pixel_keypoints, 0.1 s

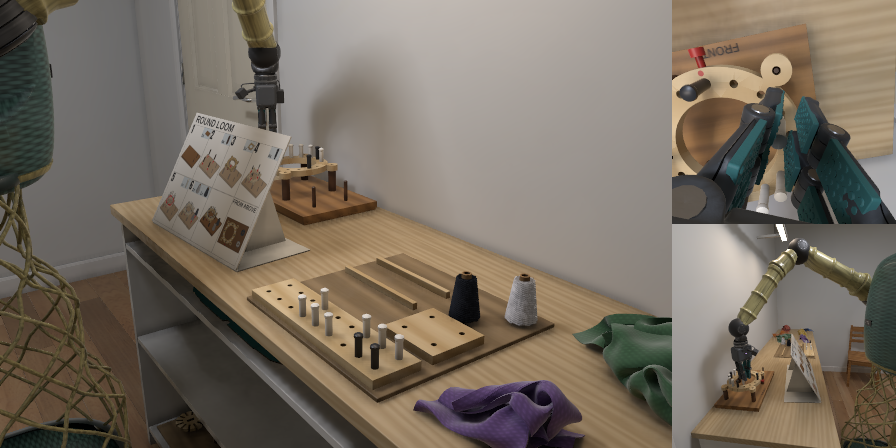R -194 -250 1808, 1 95 33, -11 -32 94, 13. Base. Camera 521, -1 -95 -33

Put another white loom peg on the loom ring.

R430310502432376504431373500 B500500500
